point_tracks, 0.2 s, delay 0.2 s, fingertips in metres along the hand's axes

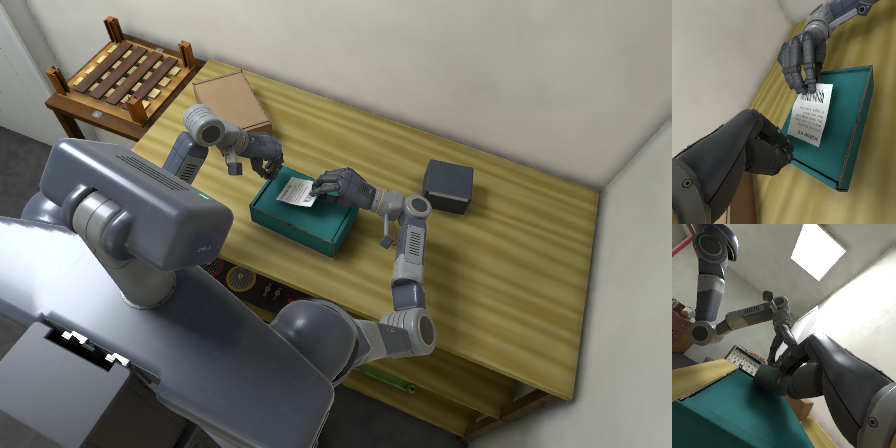R -46 -73 1139, -87 3 49, -41 -59 -70, 0, tips 15 42 123, 20 52 125, 4 53 125, -12 48 120, -27 49 110. L -162 -120 1163, -2 51 86, -92 34 -22, 0, tips 15 -41 124, 21 -51 126, 4 -50 125, -13 -51 122, -28 -53 109. Base. Camera 1053, 7 -53 -85
0: (360.8, 189.5, 1.080)
1: (317.5, 195.3, 1.146)
2: (313.9, 190.0, 1.132)
3 thumb: (0.015, 0.042, 0.123)
4 index: (0.020, 0.052, 0.125)
5 middle: (0.004, 0.053, 0.125)
6 ring: (-0.012, 0.048, 0.120)
7 little: (-0.027, 0.049, 0.110)
10: (263.2, 141.3, 1.059)
11: (264.7, 175.0, 1.160)
12: (272.5, 172.4, 1.165)
13 thumb: (0.015, -0.041, 0.124)
14 index: (0.021, -0.051, 0.126)
15 middle: (0.004, -0.050, 0.125)
16 ring: (-0.013, -0.051, 0.122)
17 little: (-0.028, -0.053, 0.109)
base: (0.000, 0.000, 0.000)

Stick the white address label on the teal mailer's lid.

0: (362.5, 196.5, 1.097)
1: (321.0, 203.3, 1.166)
2: (317.1, 198.3, 1.153)
3 thumb: (0.019, 0.058, 0.117)
4 index: (0.020, 0.039, 0.120)
5 middle: (0.004, 0.047, 0.122)
10: (266.9, 144.6, 1.063)
11: (268.2, 177.9, 1.164)
12: (275.9, 175.4, 1.169)
13 thumb: (0.016, -0.045, 0.123)
14 index: (0.021, -0.048, 0.124)
base: (0.000, 0.000, -0.001)
